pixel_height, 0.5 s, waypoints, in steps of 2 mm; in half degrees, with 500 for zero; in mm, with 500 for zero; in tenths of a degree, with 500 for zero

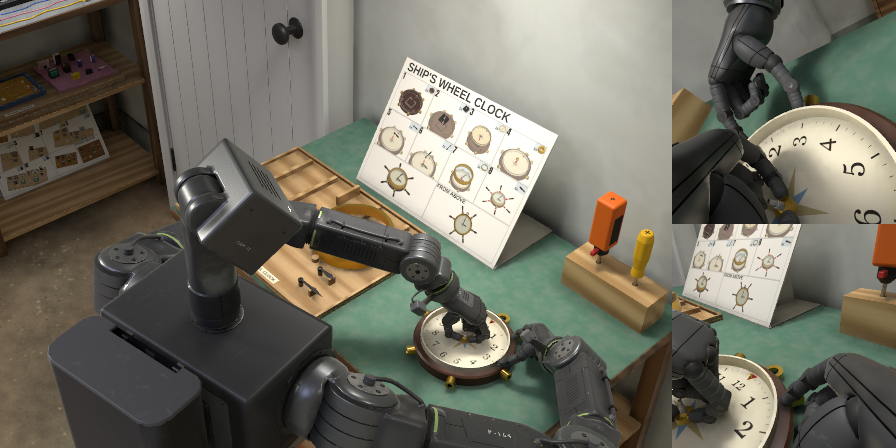R 309 1221 1152, -60 74 30, 44 -1 90, 41, tips 17 3 104, 15 75 106, 5 37 61, -8 34 54, -18 33 49. L 229 1236 1189, -3 100 1, -98 -3 17, 4, tips 15 -27 90, 16 -51 91, 6 -37 56, -8 -33 51, -18 -33 46. Base. Camera 2054, 0 63 78, 100 1 0

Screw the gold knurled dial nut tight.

R509352413499500500498t495501500i497500500m500500500r500500501l501500501 L465340409497584497502t500501500i499498500m500500500r500500500l500500500 B500500500
